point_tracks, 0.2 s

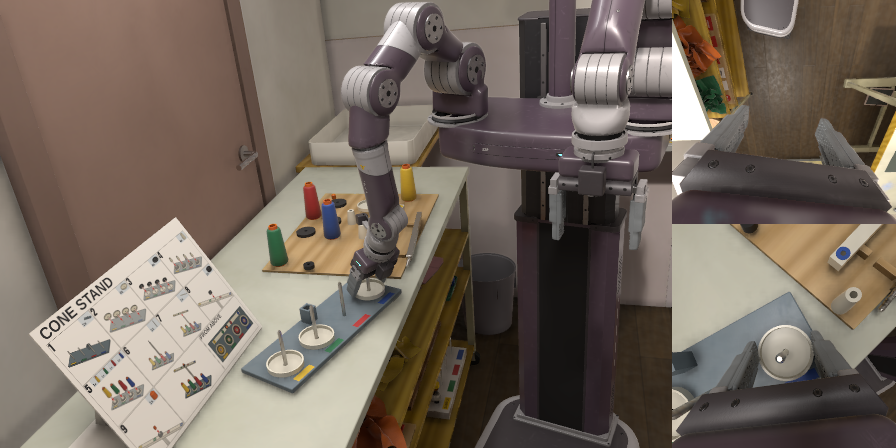R 71 136 1483, -16 63 76, 82 -34 46, 72. L 374 14 924, 13 90 42, 84 12 -53, 94. Base. Camera 795, -13 -90 -42
0: (376.6, 250.9, 1.392)
1: (349.6, 289.9, 1.462)
2: (381.4, 274.4, 1.505)
10: (597.6, 153.8, 0.874)
11: (637.7, 237.7, 0.894)
12: (554.1, 227.5, 0.954)
base: (0.000, 0.000, 0.000)

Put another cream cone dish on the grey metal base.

0: (376.6, 254.7, 1.395)
1: (347.8, 294.3, 1.463)
2: (383.4, 276.9, 1.510)
10: (597.4, 153.9, 0.874)
11: (637.5, 237.7, 0.894)
12: (554.0, 227.6, 0.954)
